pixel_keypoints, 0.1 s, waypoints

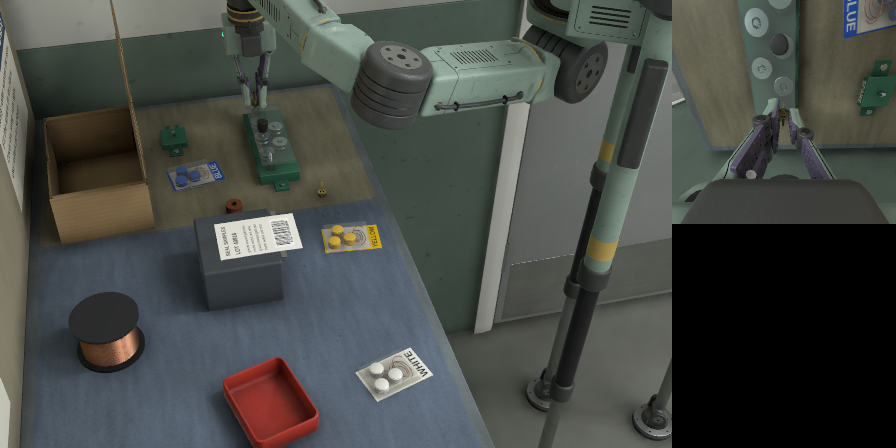R -143 -226 1524, 1 76 65, -98 13 -14, 11. Base. Camera 895, 0 -76 -66

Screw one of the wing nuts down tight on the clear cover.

R412214504424306503410308504 B500500500
